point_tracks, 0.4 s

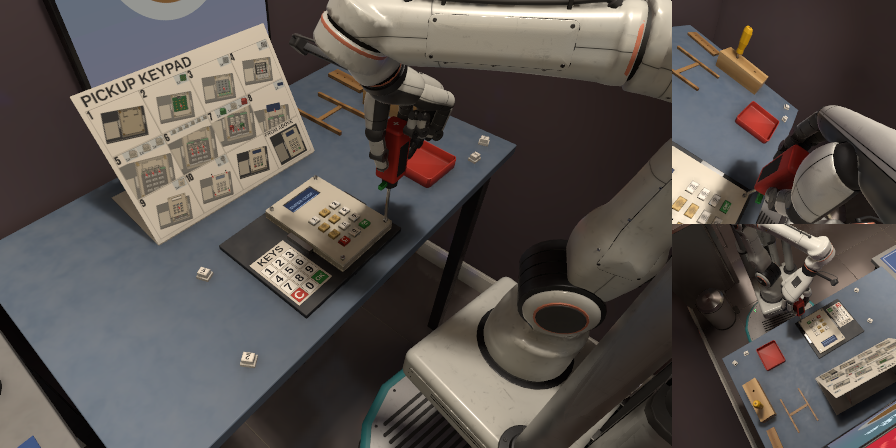R 98 -121 781, 0 70 71, 66 -53 53, 35, tips 22 38 176, 33 94 178, 9 95 177, -14 61 79, -31 59 72. Base. Camera 1542, 1 -69 -73
0: (399.4, 87.9, 0.696)
1: (382.8, 159.5, 0.766)
2: (402.0, 144.8, 0.796)
3: (0.022, 0.038, 0.176)
4: (0.033, 0.094, 0.178)
5: (0.009, 0.095, 0.177)
6: (-0.014, 0.061, 0.079)
7: (-0.031, 0.059, 0.072)
base: (0.000, 0.000, 0.000)

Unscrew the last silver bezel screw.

0: (398.8, 93.7, 0.701)
1: (385.6, 162.4, 0.776)
2: (399.7, 151.5, 0.797)
3: (0.025, 0.075, 0.164)
4: (0.031, 0.075, 0.172)
5: (0.008, 0.077, 0.171)
6: (-0.014, 0.062, 0.079)
7: (-0.031, 0.059, 0.073)
